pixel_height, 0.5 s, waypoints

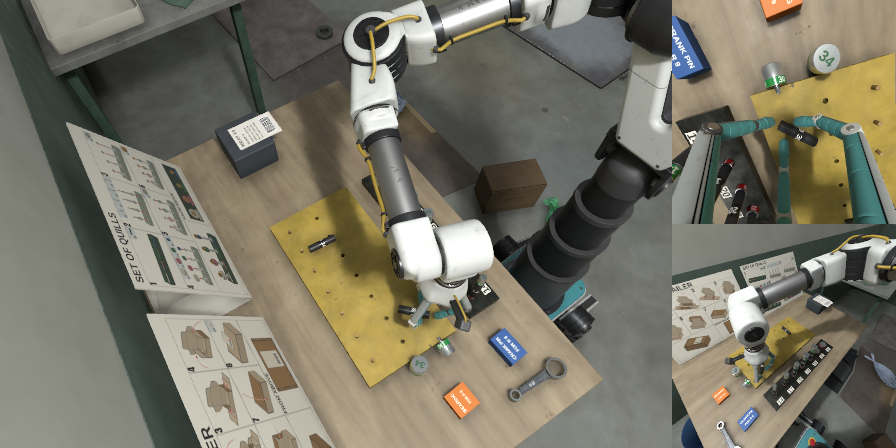R 149 909 308, -4 100 1, -97 -4 25, 31, tips 0 -21 199, 19 11 200, -19 11 200. Base. Camera 946, -3 87 50, 100 4 0

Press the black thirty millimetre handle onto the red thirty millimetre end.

R426306067498552500498t500501500i499499500m501499500 B500500500
